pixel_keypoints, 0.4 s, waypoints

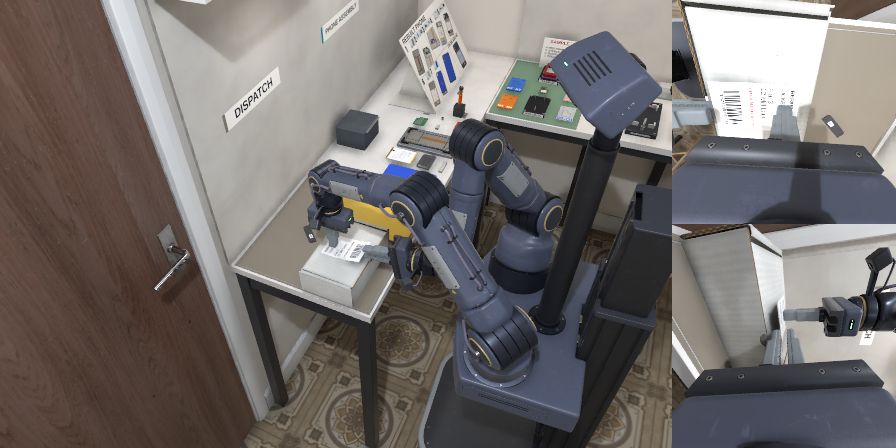R 85 72 1415, -86 -15 49, -23 -75 -62, 8. L -7 48 1460, 7 72 69, -88 -28 38, 0. Base. Camera 1137, -7 -71 -70

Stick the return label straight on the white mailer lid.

R591520493553530508546502494 L493477501493525501500528501 B500500500
